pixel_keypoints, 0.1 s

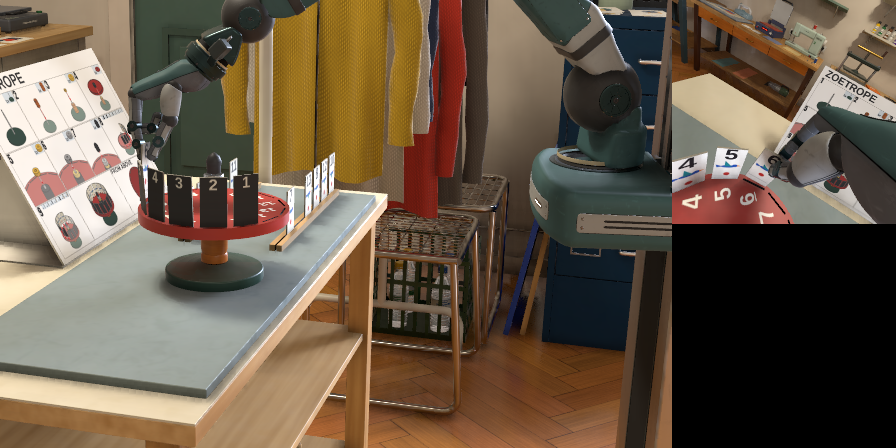R -265 -103 1580, -14 99 0, -98 -13 18, 0, tips 15 41 125, 16 55 126, 6 44 69. Camera 541, 2 -96 -28

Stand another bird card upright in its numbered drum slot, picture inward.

R323270500320397501307395501t500504499i500496499m500500500
